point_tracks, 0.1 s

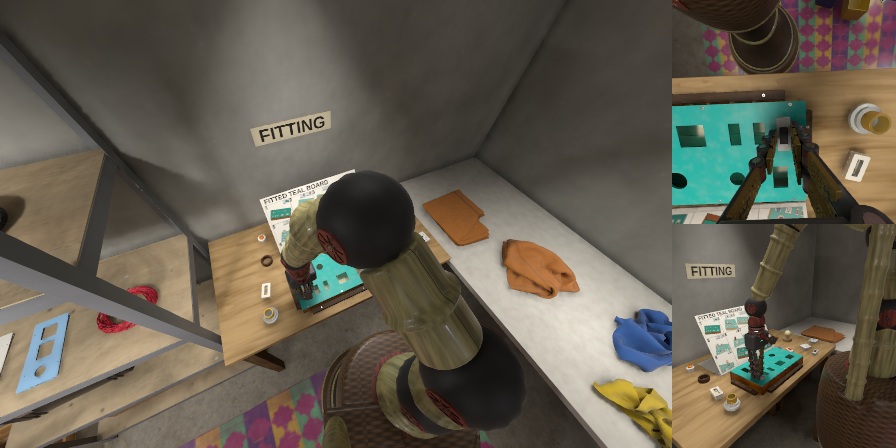R -114 256 853, 0 60 80, -91 33 -25, 21. Base. Camera 909, 0 -60 -80
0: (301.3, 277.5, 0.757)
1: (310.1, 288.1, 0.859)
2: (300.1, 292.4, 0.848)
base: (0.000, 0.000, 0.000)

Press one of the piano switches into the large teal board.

0: (301.6, 278.5, 0.763)
1: (309.1, 289.4, 0.863)
2: (301.6, 292.7, 0.855)
